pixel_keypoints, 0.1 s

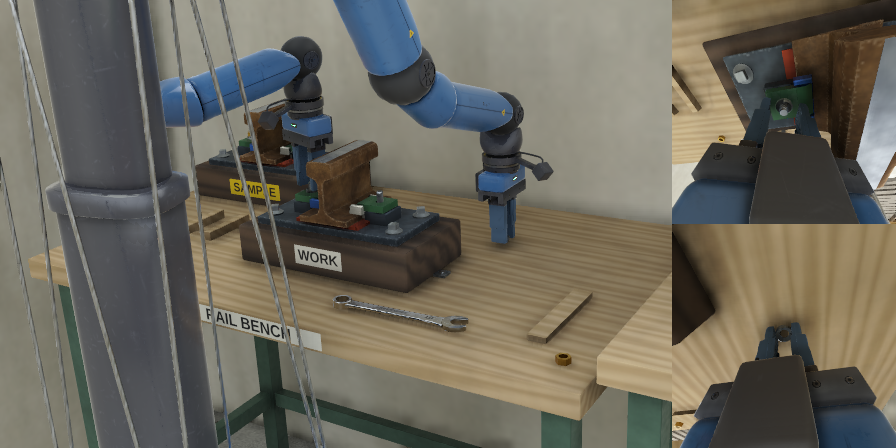R 305 17 1722, 8 94 33, 57 -31 76, 21. L -45 -79 1719, 7 94 34, 55 24 -80, 36. Base. Camera 631, -8 -94 -33

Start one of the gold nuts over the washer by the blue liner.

R654396493651496495659487492 L456325491471427489453418492 B500500500
